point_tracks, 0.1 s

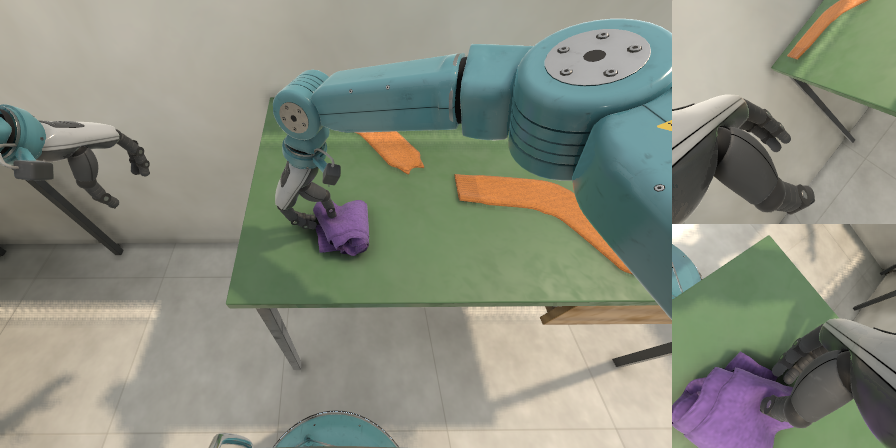R -30 -13 556, 50 47 73, -86 34 37, 28, tips 15 25 124, 22 68 126, 4 70 126. L -339 -65 482, 0 58 81, -25 79 -57, 56, tips 15 -11 124, 21 -82 125, 4 -82 125. Base. Head 0 54. Camera 1286, 0 -58 -81
0: (278.2, 178.5, 0.469)
1: (330.3, 211.3, 0.547)
2: (308.4, 220.4, 0.565)
3: (0.015, 0.025, 0.124)
4: (0.022, 0.068, 0.126)
5: (0.004, 0.070, 0.126)
10: (71.8, 118.2, 0.385)
11: (109.2, 200.2, 0.461)
12: (139.5, 166.9, 0.503)
13: (0.015, -0.011, 0.124)
14: (0.021, -0.082, 0.125)
15: (0.004, -0.082, 0.125)
base: (0.000, 0.000, 0.000)
head: (0.000, 0.948)

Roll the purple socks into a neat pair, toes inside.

0: (278.1, 178.1, 0.468)
1: (334.8, 209.1, 0.543)
2: (304.2, 221.9, 0.568)
3: (0.015, 0.016, 0.124)
4: (0.021, 0.078, 0.125)
5: (0.004, 0.078, 0.125)
10: (71.7, 118.1, 0.385)
11: (109.1, 200.2, 0.460)
12: (139.5, 166.8, 0.503)
14: (0.020, -0.082, 0.125)
